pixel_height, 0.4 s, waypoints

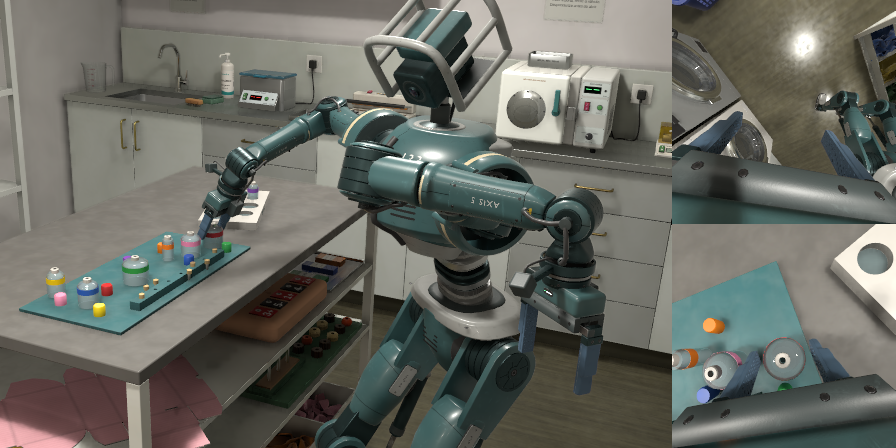R -288 656 1874, -39 90 22, 49 0 87, 69. L 312 503 943, 0 100 0, -39 0 92, 110. Base. Camera 706, 1 32 95, 100 -4 0

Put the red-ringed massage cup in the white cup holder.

R211229050500500500471 L552362203 B500500500
